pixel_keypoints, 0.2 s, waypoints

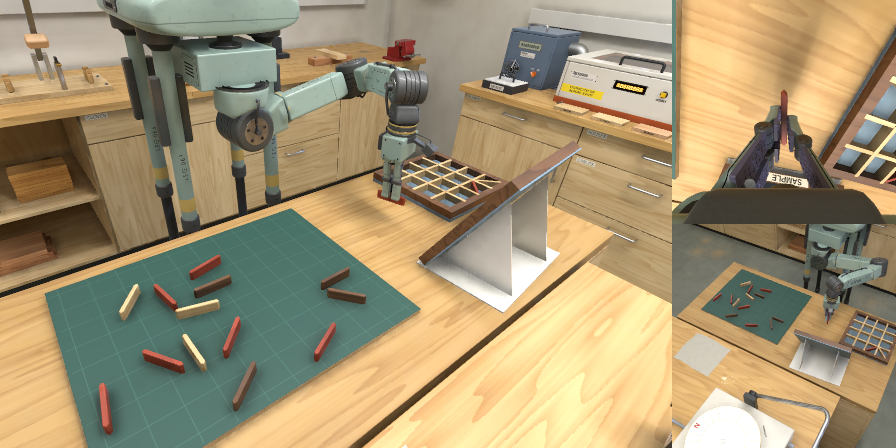R 138 -81 984, -5 84 55, 52 -44 73, 7. Base. Camera 548, 4 -84 -55

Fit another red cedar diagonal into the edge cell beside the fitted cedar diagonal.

R582376521573446523576442518 B500500500
